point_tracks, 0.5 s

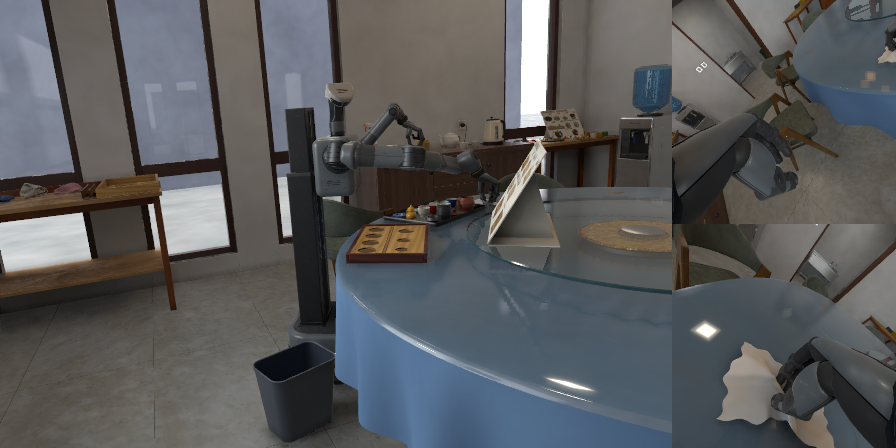R 672 -103 2134, 7 97 23, 97 -12 21, 9, tips 17 31 124, 25 59 124, 6 54 125, -13 40 67. L 427 -427 2610, 7 97 23, -100 5 7, 22, tips 17 -28 123, 25 -66 125, 6 -66 124, -13 -40 67. Base. Camera 1212, -7 -97 -23
0: (487.3, 172.6, 2.107)
1: (484.3, 200.0, 2.131)
2: (490.2, 199.3, 2.137)
3: (0.017, 0.031, 0.124)
4: (0.025, 0.059, 0.124)
5: (0.006, 0.054, 0.125)
6: (-0.013, 0.040, 0.067)
10: (413.4, 121.3, 2.583)
11: (410.1, 144.2, 2.611)
12: (417.9, 143.7, 2.609)
13: (0.017, -0.028, 0.123)
14: (0.025, -0.066, 0.125)
15: (0.006, -0.066, 0.124)
16: (-0.013, -0.040, 0.067)
base: (0.000, 0.000, 0.000)

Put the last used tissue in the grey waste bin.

0: (487.5, 173.3, 2.107)
1: (485.4, 200.6, 2.132)
2: (489.5, 200.1, 2.136)
3: (0.017, 0.043, 0.123)
4: (0.024, 0.050, 0.125)
5: (0.006, 0.048, 0.125)
10: (413.6, 121.4, 2.583)
11: (410.2, 144.3, 2.612)
12: (418.1, 143.8, 2.609)
15: (0.006, -0.067, 0.124)
